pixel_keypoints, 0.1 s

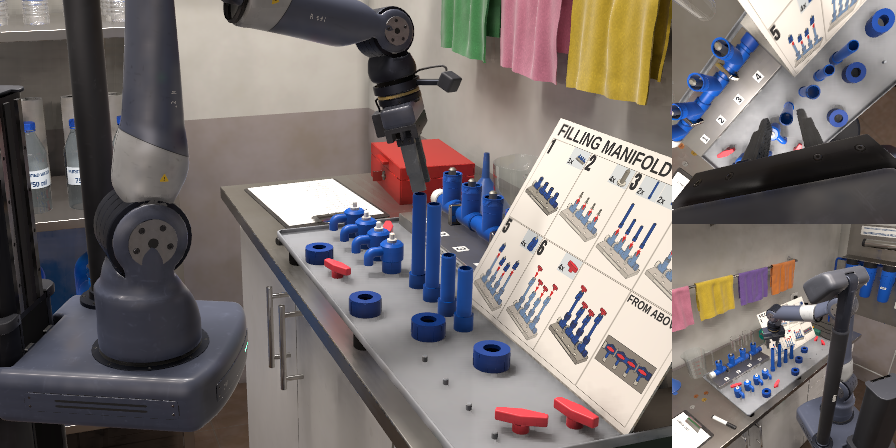R 126 -67 1363, 26 93 25, -21 31 -93, 38. Base. Camera 580, -1 -95 -31

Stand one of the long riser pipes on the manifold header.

R563336504
